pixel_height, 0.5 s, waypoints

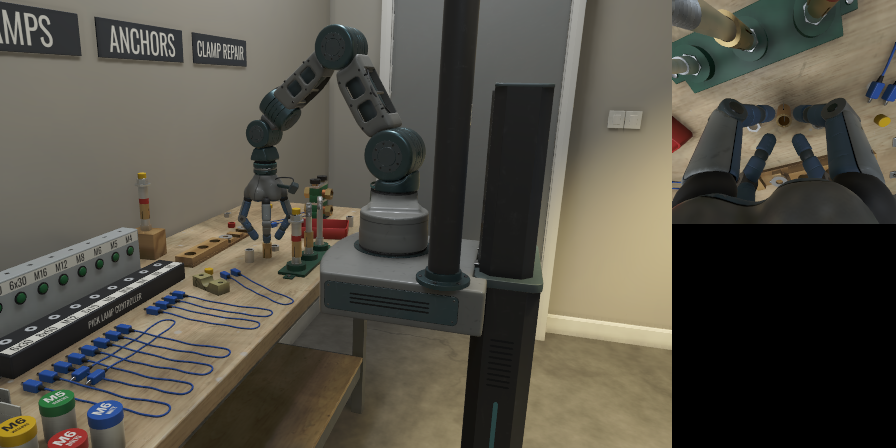R -176 388 1354, 0 100 0, -99 0 -13, 40, tips 0 -29 157, 30 0 157, 0 30 157, -29 0 157. Base. Camera 452, 0 26 97, 100 -1 0

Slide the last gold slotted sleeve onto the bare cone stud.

R266243036500500500501t500500500i500500500m500500500r500500500 B500500500
